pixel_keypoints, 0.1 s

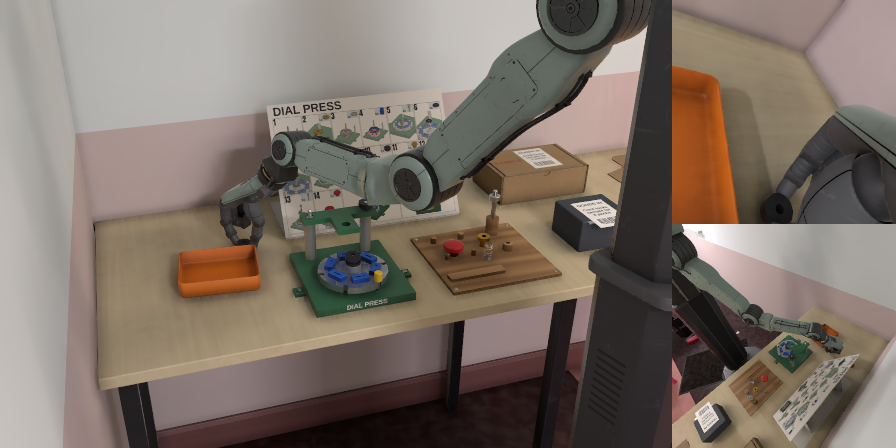R -200 34 1615, 1 88 47, -88 -22 43, 12, tips 19 35 149, 20 80 150, 8 53 89, -13 48 79. Base. Camera 1588, -1 -88 -47

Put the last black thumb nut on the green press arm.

R404447500412522501404519498t502515496i502486497m500499496r500500496 B500500500
